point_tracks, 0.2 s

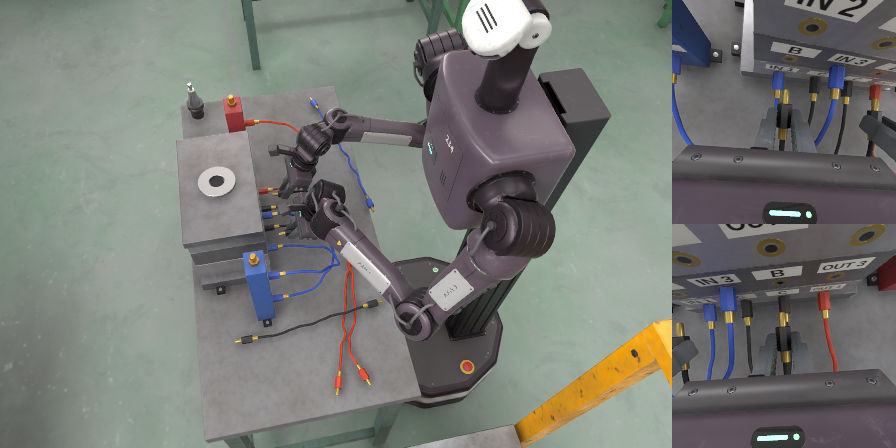R -141 -90 1491, -43 57 70, -19 -82 54, 16. L -115 19 1423, -46 40 79, -19 -91 36, 16. Base. Camera 1348, 1 -53 -85
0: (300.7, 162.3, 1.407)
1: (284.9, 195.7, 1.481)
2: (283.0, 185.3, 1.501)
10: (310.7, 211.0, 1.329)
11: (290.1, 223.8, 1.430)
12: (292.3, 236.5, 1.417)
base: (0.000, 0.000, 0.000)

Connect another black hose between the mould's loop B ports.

0: (300.5, 161.9, 1.407)
1: (284.5, 193.1, 1.486)
2: (283.4, 187.4, 1.497)
10: (310.8, 210.9, 1.329)
11: (290.7, 226.6, 1.427)
12: (291.9, 233.7, 1.420)
